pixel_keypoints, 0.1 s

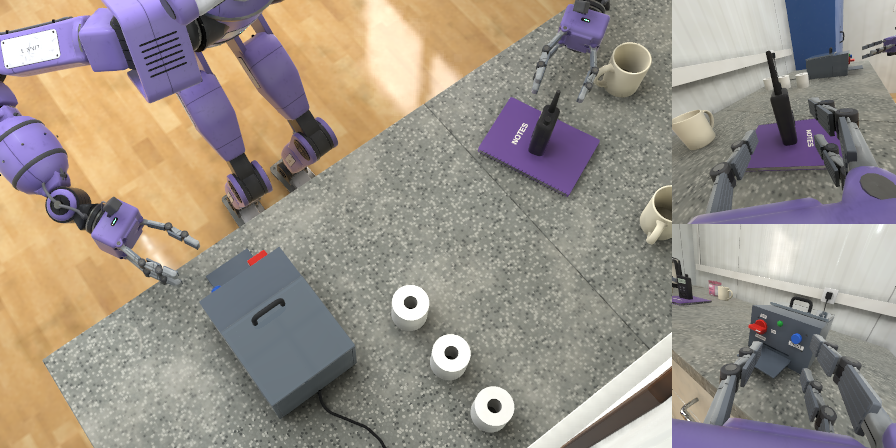R -298 66 1572, 90 42 -12, -43 84 -34, 64. L 459 -281 1681, -38 91 -18, -92 -35 19, 79. Camera 2370, -5 -39 -92

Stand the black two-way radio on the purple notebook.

R290511500 L744209498700273498748296498
